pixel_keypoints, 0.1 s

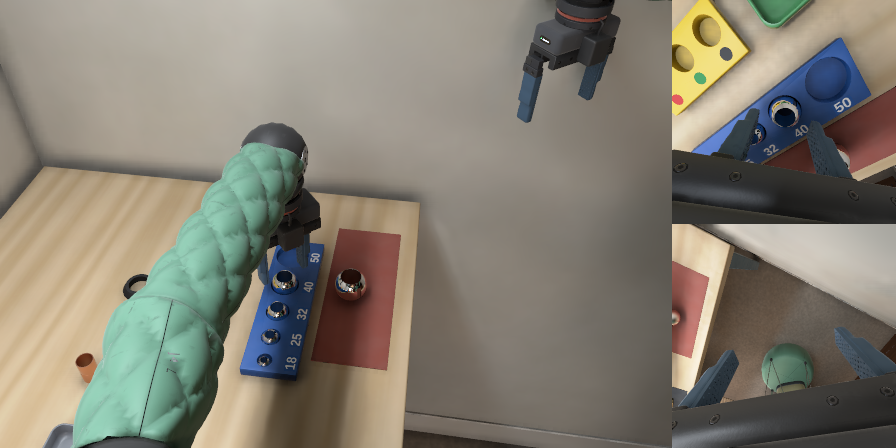R 319 -178 870, 0 73 68, 87 -34 36, 110. L -81 66 924, 0 74 68, 85 -35 38, 55. Camera 734, 0 -73 -68

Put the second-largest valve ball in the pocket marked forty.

R741196499684333500750298500 L443441457479518467416556453
